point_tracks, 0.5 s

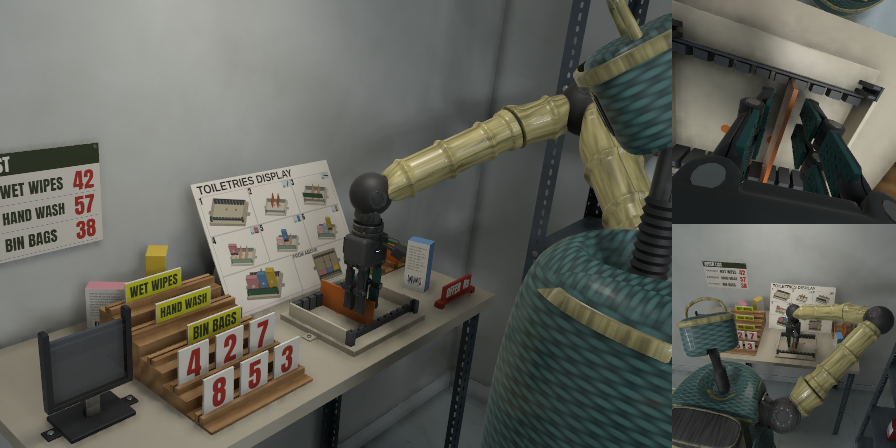R 53 159 1361, -7 94 32, -66 19 -72, 30. Base. Camera 659, 7 -94 -33
0: (365.2, 245.2, 1.323)
1: (367.7, 295.4, 1.379)
2: (352.5, 302.1, 1.343)
base: (0.000, 0.000, 0.000)

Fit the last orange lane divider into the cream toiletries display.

0: (369.7, 208.6, 1.330)
1: (373.0, 260.6, 1.384)
2: (355.6, 265.2, 1.353)
